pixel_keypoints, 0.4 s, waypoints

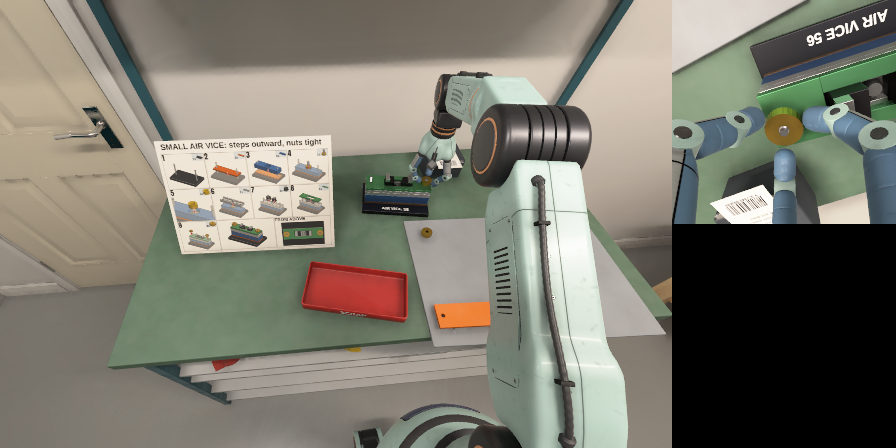R 263 -134 854, 0 62 78, -61 -62 49, 34, tips 0 -25 147, 22 12 147, -21 13 147. Base. Head -5 52. Camera 700, 0 -62 -79

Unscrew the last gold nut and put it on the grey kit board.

R601377500589440494591419506t500501500i500500500m500501500 B500500500
